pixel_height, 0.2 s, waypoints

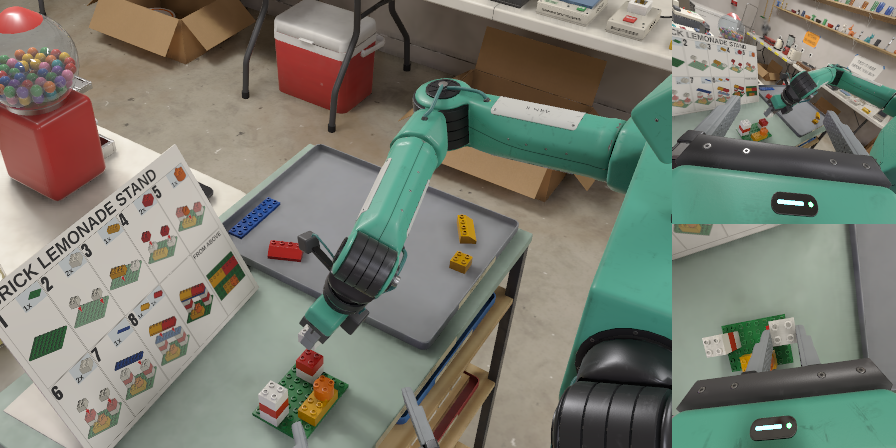R -24 937 834, -34 92 22, 56 1 83, 30. L 25 701 505, -21 7 98, 95 -21 22, 110. Camera 1029, 0 65 76, 100 -1 0

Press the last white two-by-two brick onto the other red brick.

R313343083500499500471 L354418328500500500500
